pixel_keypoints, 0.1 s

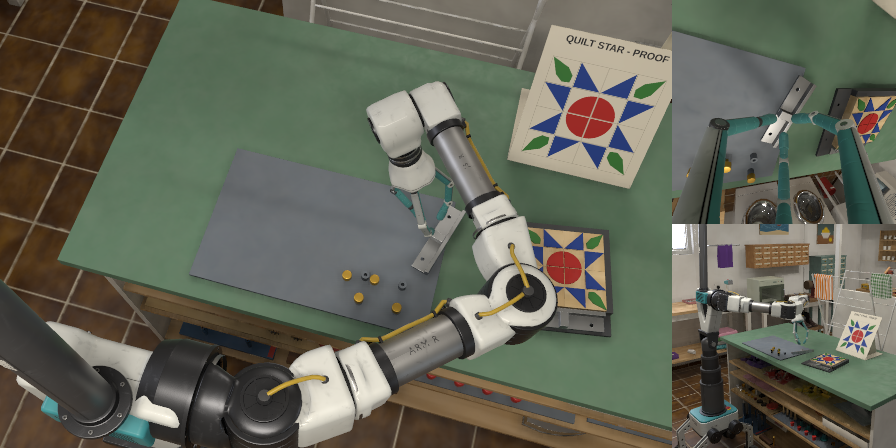R 185 -6 1385, 31 56 77, 79 30 -54, 26, tips 0 -19 200, 17 10 200, -17 9 200. Base. Camera 1333, 0 -41 -91

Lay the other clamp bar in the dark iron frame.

R580444506585494505603502507t500500500i500500500m500500500 B500500500
